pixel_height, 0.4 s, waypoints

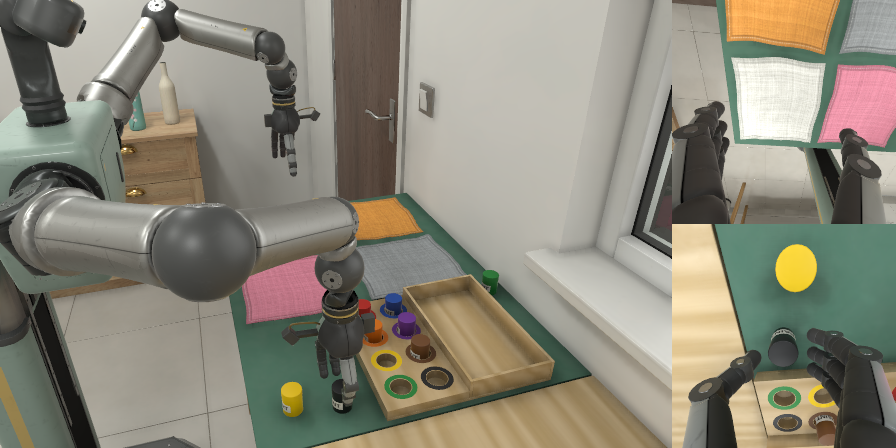R -5 661 677, 0 100 0, -27 0 96, 53, tips 0 -36 145, 23 34 147, 0 35 147, -23 35 146. L -143 494 1332, 0 100 0, 27 0 -96, 126, tips 0 76 145, 23 -74 147, 0 -74 147, -23 -74 147. Base. Camera 721, -1 46 89, 100 2 0

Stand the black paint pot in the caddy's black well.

R341385048500500500501t500500500i500500500m500500500r500500500 L287160227500500500500 B500500500
